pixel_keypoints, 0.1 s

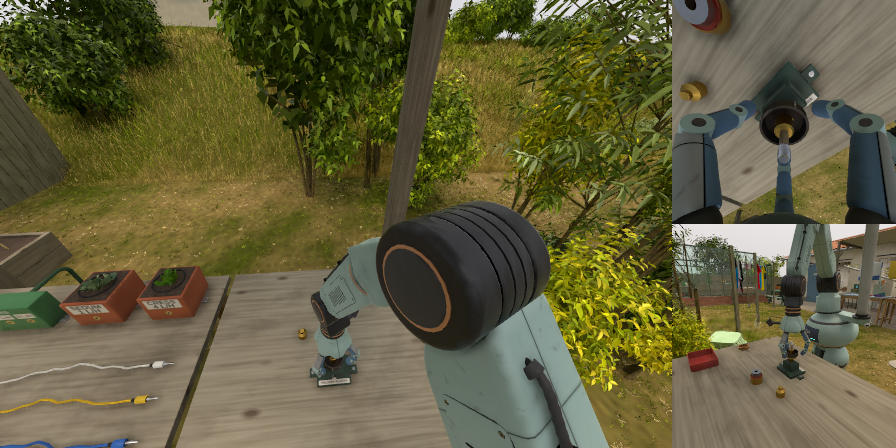R -8 375 647, 0 81 59, 34 55 -76, 71, tips 0 -44 147, 38 22 146, -38 22 146. Base. Camera 1576, 0 -81 -59

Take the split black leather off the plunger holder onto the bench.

R496663500491676495501720505t500505500i496498500m504498500 B500500500
